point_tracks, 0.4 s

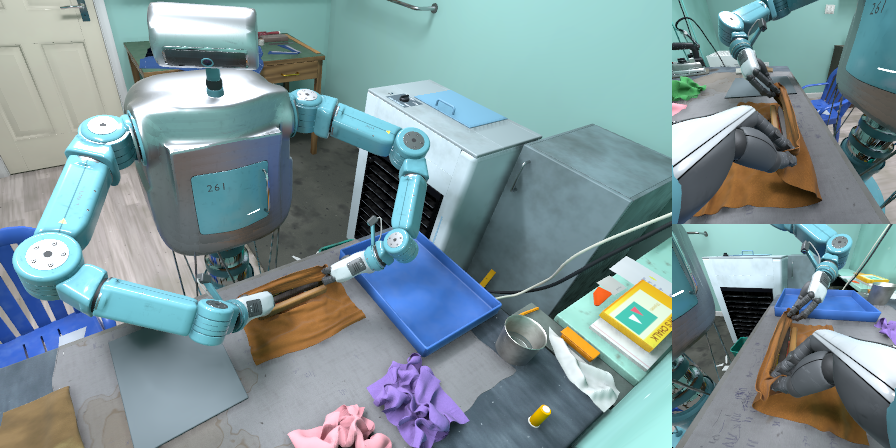R -204 191 922, -35 20 92, 92 -12 38, 0, tips 15 40 125, 22 50 126, 4 48 125. L -22 130 1024, -49 24 84, 73 -41 55, 0, tips 15 -41 125, 22 -50 126, 4 -50 125. Base. Camera 814, 9 -77 -64
0: (258.7, 301.6, 0.813)
1: (246.3, 303.0, 0.919)
2: (254.6, 301.3, 0.926)
3: (0.015, 0.040, 0.125)
4: (0.022, 0.050, 0.126)
5: (0.004, 0.048, 0.125)
10: (350.1, 264.8, 0.924)
11: (329.4, 269.6, 1.030)
12: (323.8, 273.2, 1.019)
13: (0.015, -0.041, 0.125)
14: (0.022, -0.050, 0.126)
15: (0.004, -0.050, 0.125)
base: (0.000, 0.000, 0.000)

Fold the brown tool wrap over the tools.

0: (263.2, 320.2, 0.809)
1: (246.5, 308.0, 0.914)
2: (254.8, 306.4, 0.922)
3: (0.018, 0.067, 0.113)
4: (0.019, 0.032, 0.117)
5: (0.005, 0.041, 0.121)
10: (356.0, 279.6, 0.922)
11: (332.2, 272.9, 1.027)
12: (326.5, 276.7, 1.017)
13: (0.018, -0.067, 0.114)
14: (0.019, -0.031, 0.117)
15: (0.005, -0.042, 0.121)
